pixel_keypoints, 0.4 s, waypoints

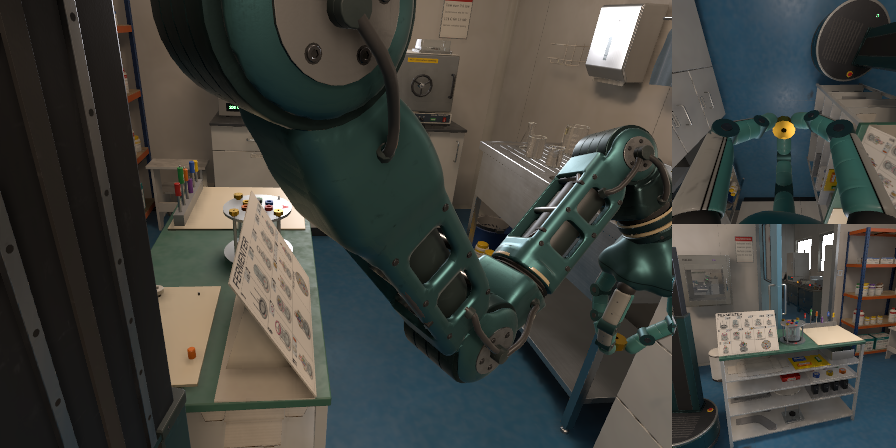R 367 149 557, -6 90 43, -91 -22 35, 20, tips 0 -18 152, 16 9 152, -16 9 153. Base. Camera 655, 5 -90 -43

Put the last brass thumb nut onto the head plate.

R810550500788672505765664495t500511495i488489493m512491494 B515500513
